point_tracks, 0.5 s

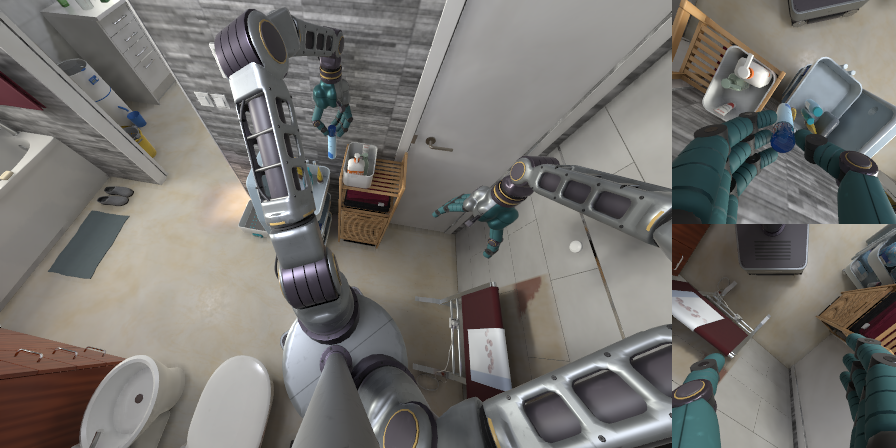R 512 22 889, 0 45 89, -56 -74 37, 202, tips 0 -119 232, 37 116 235, 0 116 235, -37 116 235. L -20 -454 1066, 0 45 89, -92 36 -19, 36, tips 0 32 231, 37 -24 233, 0 -32 235, -37 -24 233. Camera 1923, 0 -45 -89
0: (481.6, 213.8, 0.782)
1: (486.7, 250.4, 0.848)
2: (443.3, 208.6, 0.930)
3: (0.000, -0.119, 0.232)
4: (0.037, 0.116, 0.235)
5: (0.000, 0.116, 0.235)
6: (-0.037, 0.116, 0.235)
10: (330.4, 104.2, 0.959)
11: (325.4, 129.2, 1.061)
12: (336.1, 125.9, 1.071)
13: (0.000, 0.032, 0.231)
14: (0.037, -0.024, 0.233)
15: (0.000, -0.032, 0.235)
16: (-0.037, -0.024, 0.233)

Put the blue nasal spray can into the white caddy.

0: (481.8, 213.9, 0.781)
1: (486.8, 250.6, 0.847)
2: (443.4, 208.6, 0.930)
10: (357.1, 98.6, 0.980)
11: (351.1, 123.2, 1.083)
12: (358.6, 120.9, 1.090)
13: (0.000, 0.025, 0.229)
15: (0.000, -0.022, 0.232)
